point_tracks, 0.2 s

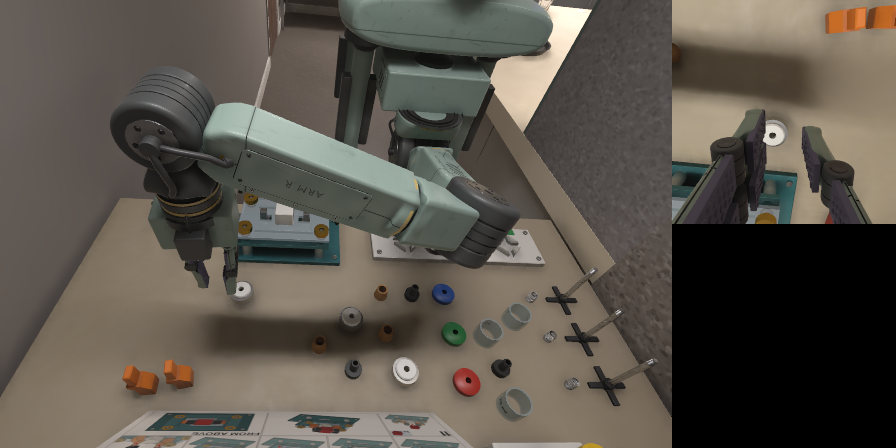R -168 72 480, -9 66 74, -99 3 -15, 26. Base. Camera 571, 9 -68 -73
0: (197.3, 216.3, 0.391)
1: (232.5, 273.3, 0.484)
2: (198.2, 275.2, 0.477)
base: (0.000, 0.000, 0.000)

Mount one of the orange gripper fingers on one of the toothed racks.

0: (150.3, 253.3, 0.353)
1: (196.9, 308.0, 0.446)
2: (158.6, 312.3, 0.437)
